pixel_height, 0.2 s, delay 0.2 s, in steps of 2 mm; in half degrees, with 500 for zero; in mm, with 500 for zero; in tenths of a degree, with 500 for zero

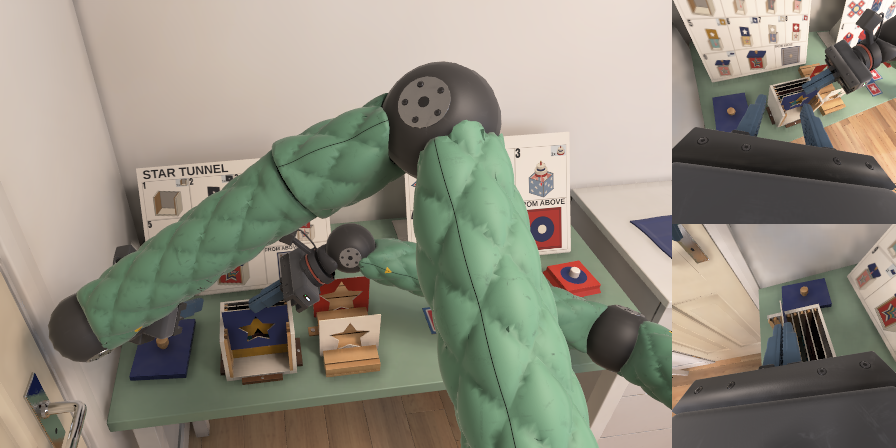R -144 747 725, -83 55 -12, -14 0 99, 1. L -249 650 638, 31 56 77, 93 0 -37, 48. Base. Camera 1719, 0 61 79, 100 0 0

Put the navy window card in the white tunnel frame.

R257315469500500500499 L180300534 B500500500
